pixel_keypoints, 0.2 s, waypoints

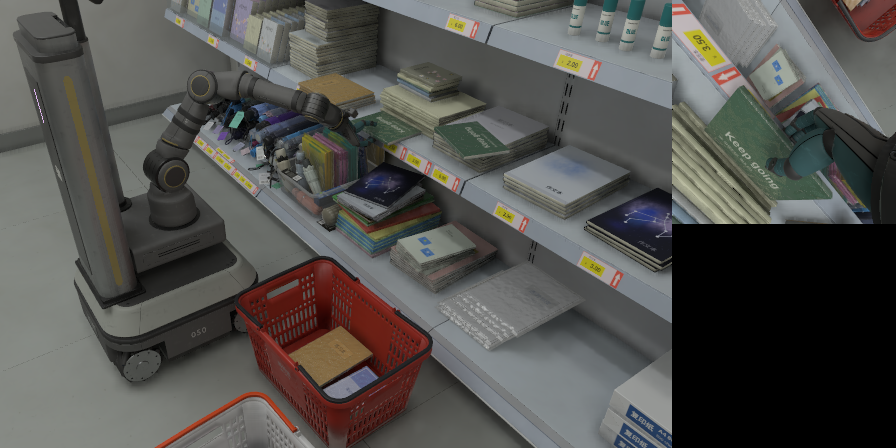R 107 -267 1752, 80 -31 52, 2 87 49, 23, tips 13 22 104, 18 57 105, 3 57 105. Base. Camera 1378, 0 -83 -56

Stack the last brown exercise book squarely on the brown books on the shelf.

R498376495532348494532374497t500496500i500504500m500504500
